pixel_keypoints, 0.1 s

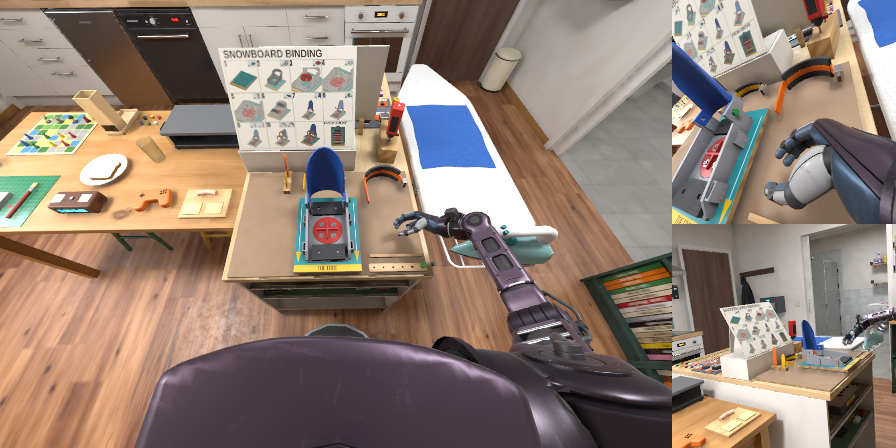R 195 15 688, -87 42 26, -6 -61 79, 28, tips 13 19 104, 20 60 105, 5 60 105, -8 35 54, -18 33 49. Base. Head 2 60. Camera 695, 0 -50 -87

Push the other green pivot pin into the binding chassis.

R607485465571522492567509479t500501500i500500500m500500500r500500500l500500501 B500500500 E500500
